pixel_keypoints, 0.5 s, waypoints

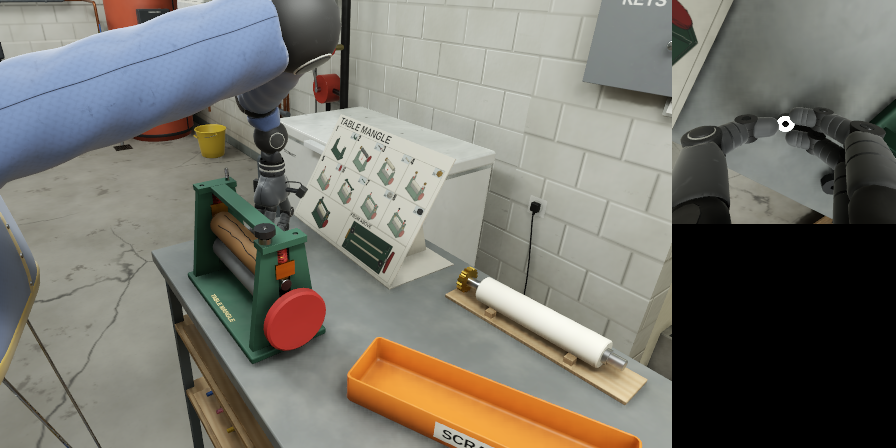R -151 39 1189, -2 89 45, -38 41 -83, 10, tips 0 -18 158, 15 15 160, -15 13 160. Camera 581, 2 -89 -45

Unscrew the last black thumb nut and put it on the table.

R435397449449464458426474445t500483502i500517500m500519500
